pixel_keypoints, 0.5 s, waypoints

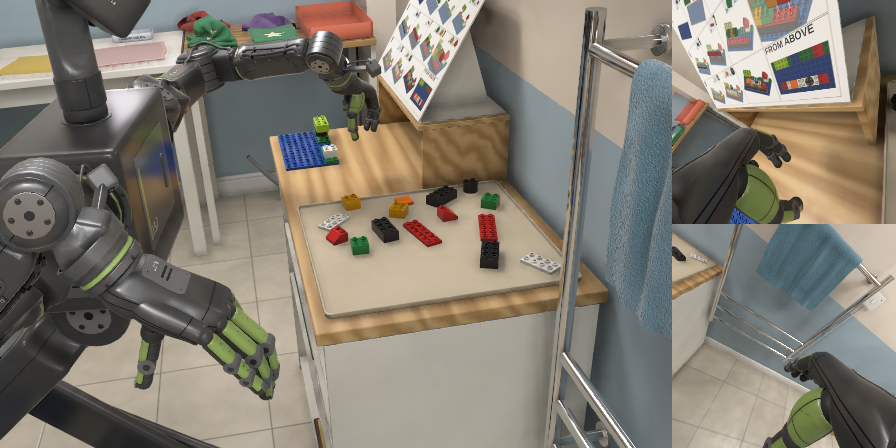R -124 142 682, 6 88 47, 100 -6 -3, 96, tips 15 -12 123, 21 106 124, 4 106 125, -13 107 122, -28 104 102. L 59 -205 1566, 6 88 47, -55 42 -72, 46, tips 15 -16 124, 24 -77 126, 6 -77 125, -10 -40 66, -22 -39 59. Base. Camera 679, -6 -88 -47

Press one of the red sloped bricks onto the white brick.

R350562500310728500431718500 L573306408575402406572383416t500501500i500500500m500500500r500500500l500500500 B500500500
